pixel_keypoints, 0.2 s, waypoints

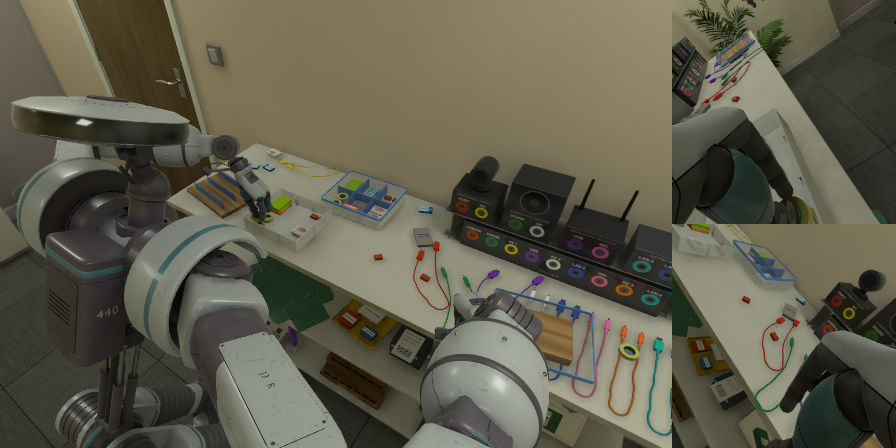R 274 251 886, 6 76 65, 10 -65 75, 19, tips 21 31 153, 23 86 155, 9 55 93. L -263 -31 1407, 5 76 65, -82 -34 46, 0, tips 22 -45 153, 25 -71 155, 9 -55 86. Base. Camera 943, -5 -76 -65

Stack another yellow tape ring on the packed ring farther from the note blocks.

R633619500626680503623661498t500500500i499500500m500500500 L418450509422490508426493508t500498499i500502499m500500500 B500500500
